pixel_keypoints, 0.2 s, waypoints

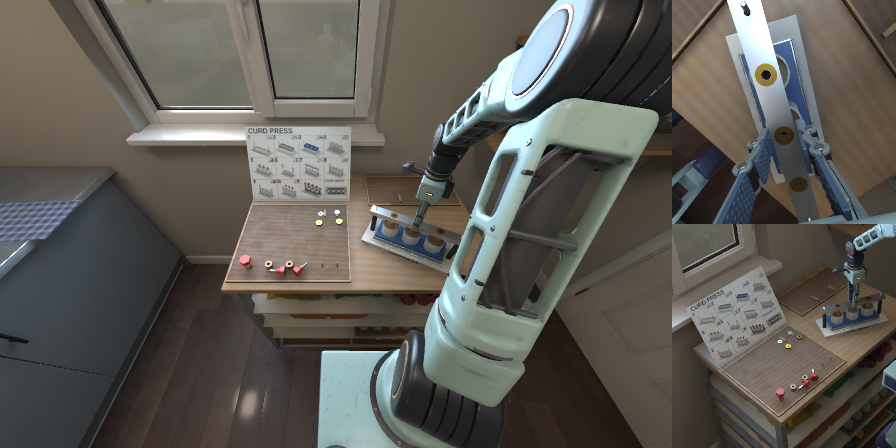R 265 -10 725, 0 66 75, 46 -67 59, 32. Base. Camera 1561, 0 -65 -76

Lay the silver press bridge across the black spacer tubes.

R590453503577502505581489497 B500500500
